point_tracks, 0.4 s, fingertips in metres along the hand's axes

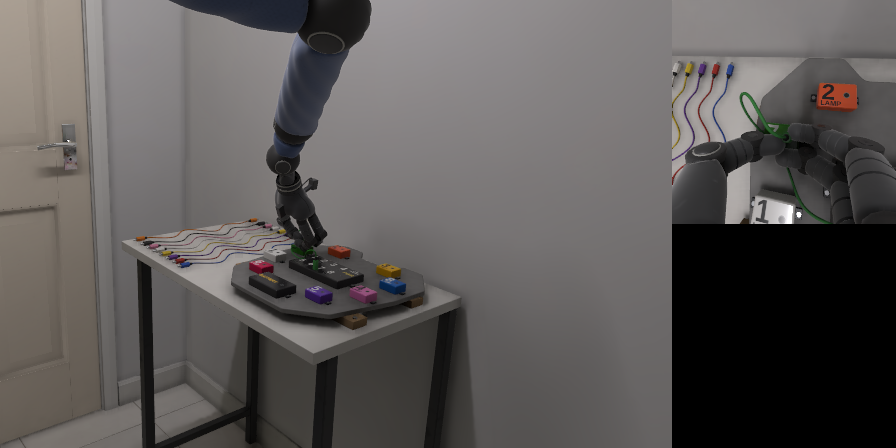R -84 48 1520, 14 75 65, 72 38 -59, 0, tips 0 -10 158, 15 13 161, -15 1 156. Base. Camera 1335, 6 -96 -27
0: (293.6, 205.9, 1.441)
1: (299.4, 240.3, 1.525)
2: (304.8, 243.4, 1.514)
3 thumb: (0.000, -0.010, 0.158)
4 index: (0.015, 0.013, 0.161)
5 middle: (-0.015, 0.001, 0.156)
base: (0.000, 0.000, 0.000)

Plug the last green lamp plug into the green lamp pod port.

0: (293.2, 209.6, 1.443)
1: (299.0, 243.8, 1.527)
2: (304.3, 247.0, 1.515)
3 thumb: (0.000, 0.013, 0.141)
4 index: (0.015, -0.013, 0.146)
5 middle: (-0.015, -0.011, 0.147)
